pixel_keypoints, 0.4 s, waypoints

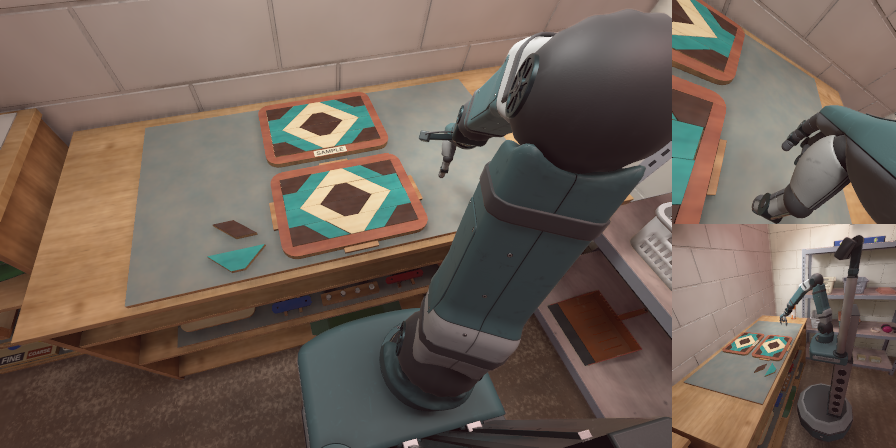R 269 -156 775, 0 58 81, 27 -78 56, 42, tips 16 7 124, 15 86 125, 7 44 74. Base. Head -13 57. Camera 712, 0 -54 -84

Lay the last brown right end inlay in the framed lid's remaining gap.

R621345499605420496608392502t500500500i500500500m500500499 B500500500
